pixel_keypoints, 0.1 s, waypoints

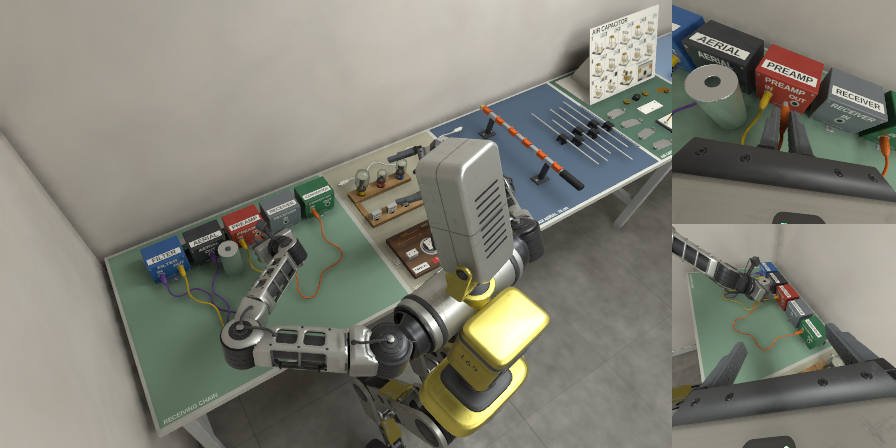R 161 -117 1174, -89 25 39, -14 -95 29, 110. L -221 46 1310, -53 -13 84, 76 -50 40, 13. Base. Camera 1156, 1 -61 -79

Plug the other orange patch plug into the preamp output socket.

R603412500 L438538537430523537424526542 B501500500
